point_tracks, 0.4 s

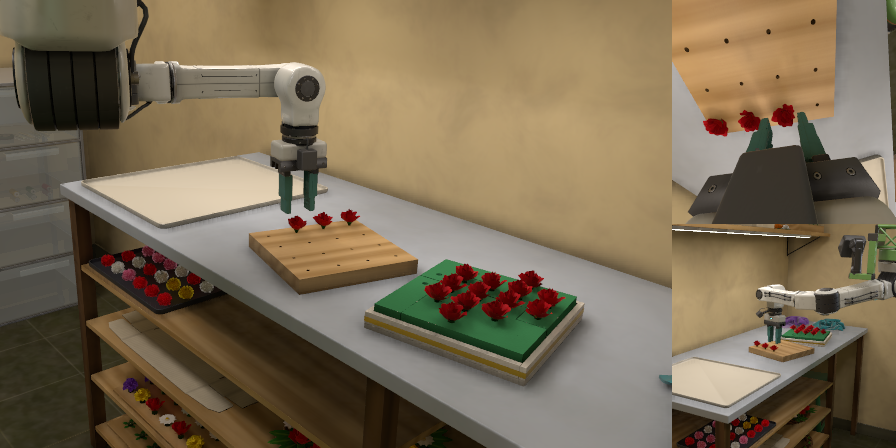R -73 -37 1297, -4 94 33, -88 12 -45, 38. Base. Camera 484, 4 -94 -33
0: (298.1, 141.4, 1.258)
1: (310.4, 201.9, 1.310)
2: (282.7, 205.2, 1.284)
base: (0.000, 0.000, 0.000)

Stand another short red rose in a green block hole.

0: (297.8, 141.4, 1.259)
1: (310.1, 201.9, 1.312)
2: (282.3, 205.1, 1.285)
